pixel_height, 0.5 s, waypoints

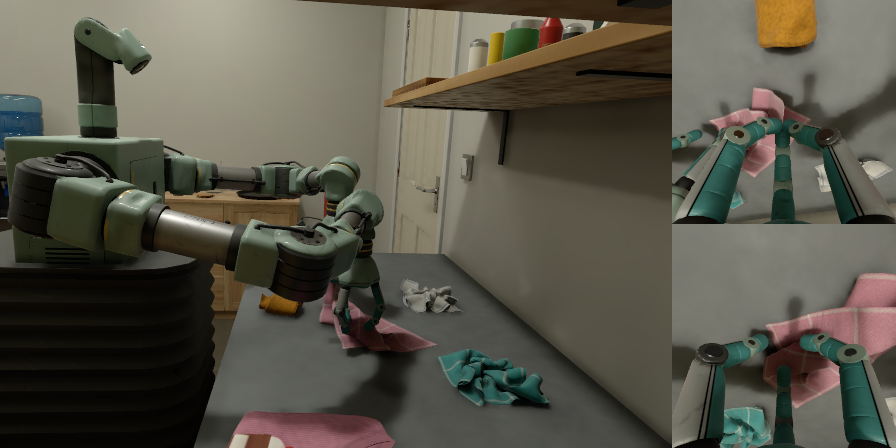R 55 393 902, 0 100 0, 57 0 82, 42, tips 0 -29 147, 25 15 147, -25 14 147. L 15 339 1044, 0 100 -1, -33 1 94, 0, tips 0 7 147, 8 -6 147, -3 -4 146. Base. Camera 443, 1 20 98, 100 -4 0

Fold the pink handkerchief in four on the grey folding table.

R350323044513487483499t500500500i500500500m500500500 L335275104500500500506t500486492i483511488m515511489 B500500500
